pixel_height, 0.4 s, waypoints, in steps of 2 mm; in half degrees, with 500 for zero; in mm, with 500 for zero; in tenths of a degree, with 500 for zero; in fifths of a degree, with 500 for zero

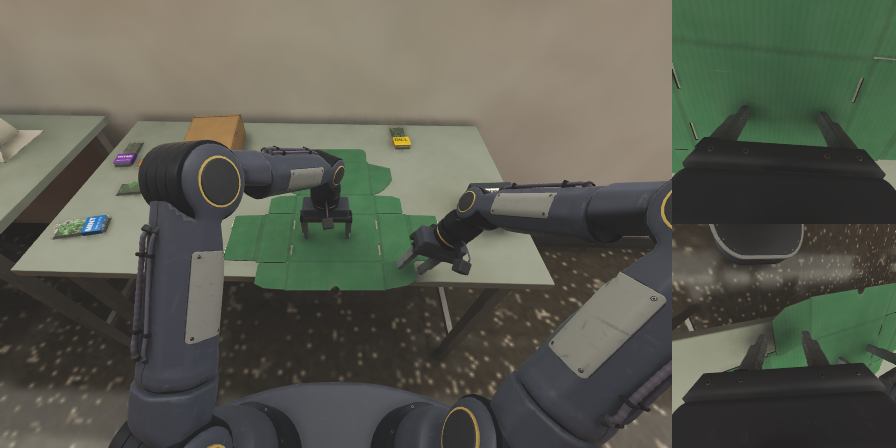R 183 609 378, -42 91 0, -91 -42 0, 50. L -25 627 492, 0 100 0, -100 0 0, 100. Base. Head 0 50. Camera 1442, 0 77 64, 100 0 0

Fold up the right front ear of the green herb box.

R402260428500500501500 L326236402500500500501 B500500500
